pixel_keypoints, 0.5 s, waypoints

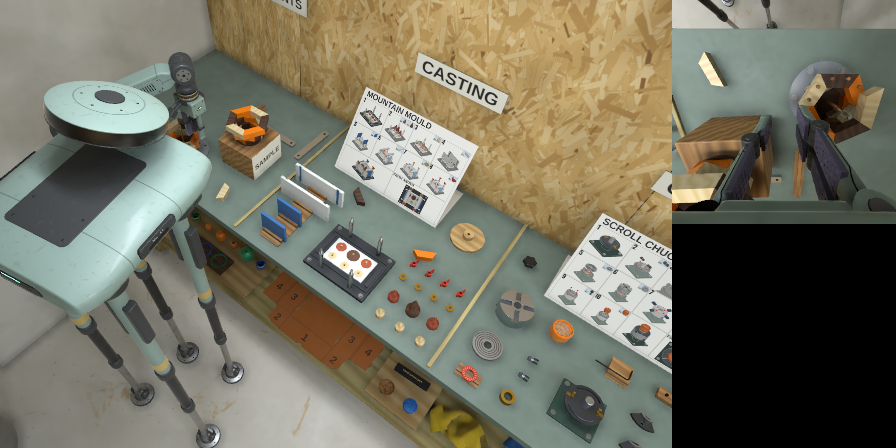R -457 -305 1638, -5 59 81, -78 -52 33, 31. Base. Camera 1318, 5 -59 -81

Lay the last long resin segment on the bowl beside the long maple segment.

R354318500 B479404499
